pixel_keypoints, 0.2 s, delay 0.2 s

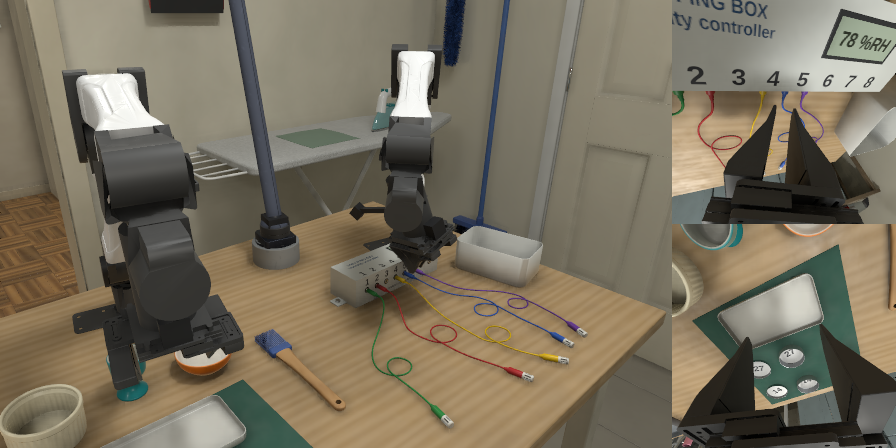R -190 158 593, 2 90 43, 89 -22 41, 75. L 145 76 940, 33 84 44, 72 -52 46, 18. Camera 494, 0 -92 -39

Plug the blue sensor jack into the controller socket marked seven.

R320568500 L558494522580565521569579525
